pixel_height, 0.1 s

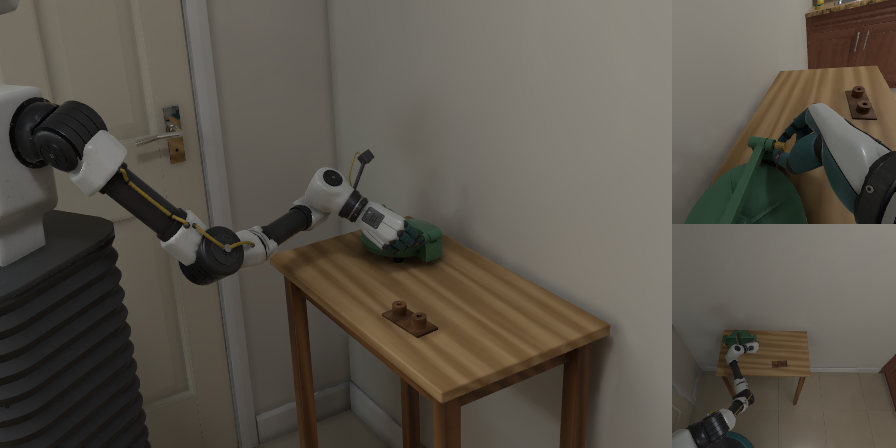R 127 745 1638, 65 68 35, 48 0 -88, 4, tips 15 32 124, 16 57 125, 7 45 63, -10 43 56, -22 42 51. Base. Camera 810, -2 39 92, 100 6 0

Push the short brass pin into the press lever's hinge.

R418239065500500500496t502514496i502486495m500499500r500500500l500500500 B500500500
